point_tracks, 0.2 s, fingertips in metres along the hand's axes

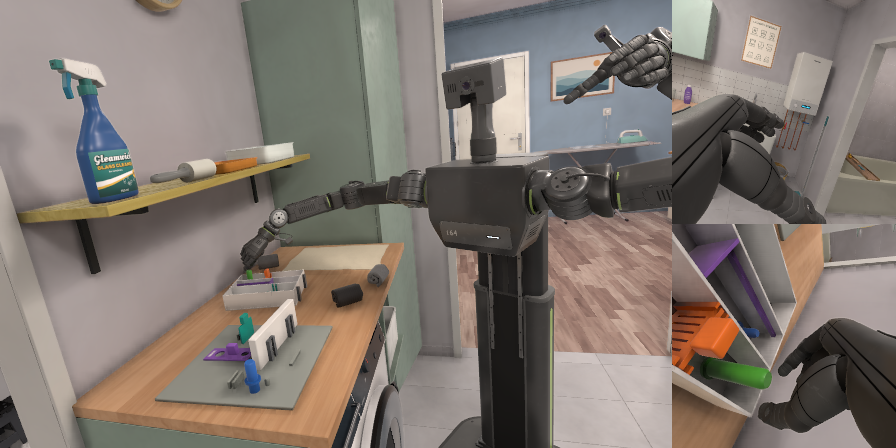R -314 152 1389, -47 76 45, -34 31 -89, 19, tips 12 17 105, 12 60 105, 6 38 60, -8 34 53, -18 33 49. L 340 -190 516, -85 53 0, 7 11 99, 81, tips 13 10 103, 18 -89 104, 3 -89 105, -11 -90 102, -24 -88 86. Base. Camera 521, -12 -97 -23
0: (260.6, 240.6, 1.336)
1: (250.8, 263.1, 1.407)
2: (244.9, 267.5, 1.372)
3 thumb: (0.012, 0.017, 0.105)
4 index: (0.012, 0.060, 0.105)
5 middle: (0.006, 0.038, 0.060)
6 ring: (-0.008, 0.034, 0.053)
7 little: (-0.018, 0.033, 0.049)
10: (665.9, 33.5, 0.516)
11: (569.6, 97.3, 0.565)
12: (614.3, 61.2, 0.466)
13 thumb: (0.013, 0.010, 0.103)
14 index: (0.018, -0.089, 0.104)
15 middle: (0.003, -0.089, 0.105)
16 ring: (-0.011, -0.090, 0.102)
17 little: (-0.024, -0.088, 0.086)
base: (0.000, 0.000, 0.000)

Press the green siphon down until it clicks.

0: (262.0, 241.9, 1.342)
1: (252.9, 263.2, 1.418)
2: (247.5, 268.1, 1.386)
3 thumb: (0.012, 0.019, 0.105)
5 middle: (0.005, 0.038, 0.060)
6 ring: (-0.008, 0.035, 0.055)
7 little: (-0.018, 0.033, 0.050)
10: (665.6, 33.6, 0.516)
11: (569.3, 97.3, 0.566)
12: (613.9, 61.2, 0.466)
